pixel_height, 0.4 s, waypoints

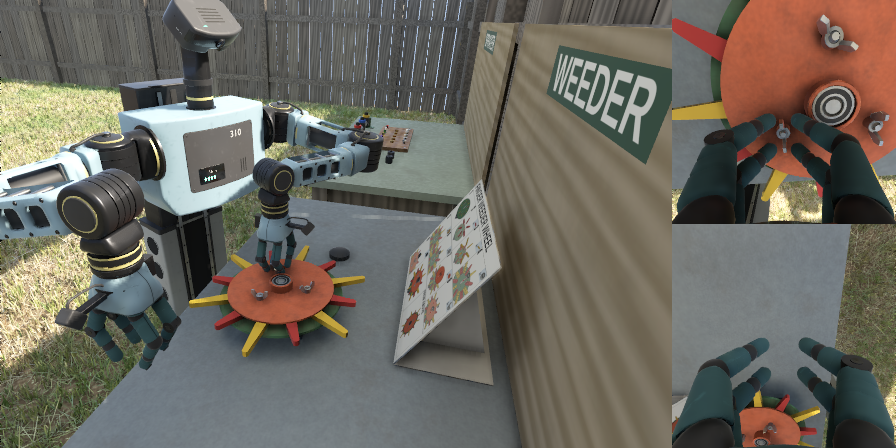R -264 421 418, 1 100 -2, -97 1 26, 30, tips 19 -23 131, 19 23 131, -19 23 131, -19 -23 131. L -122 520 787, 0 100 0, -33 0 -94, 15, tips 19 15 131, 19 -16 131, -19 -15 131, -19 16 132. Base. Camera 619, 1 46 89, 100 -3 0

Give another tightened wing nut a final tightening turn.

R139346198500500500499t500500500i500500500m500499500r500500500 L272261119500500500501t500501499i500499500m500500500r500500500 B500500500
